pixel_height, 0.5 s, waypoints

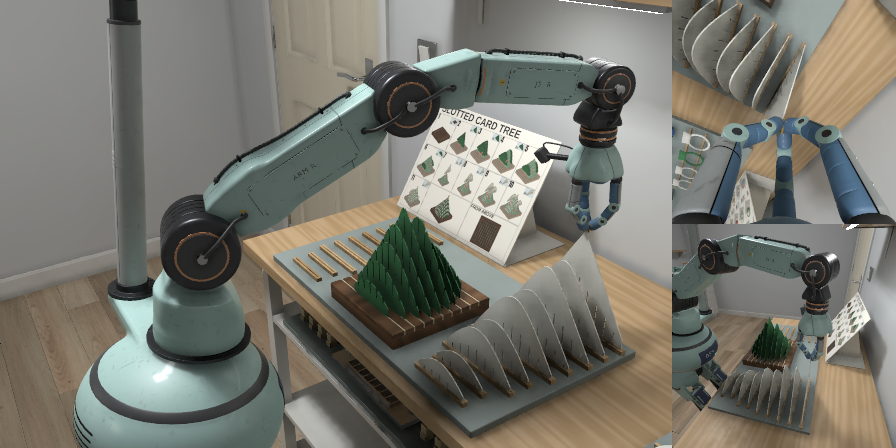R 420 563 1137, 0 100 1, 86 0 51, 0, tips 0 -9 146, 6 4 146, -7 4 146. Base. Camera 797, -2 43 90, 100 5 0

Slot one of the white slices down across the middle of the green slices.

R566173318499470501499t500509495i491493494m509494494 B500500500
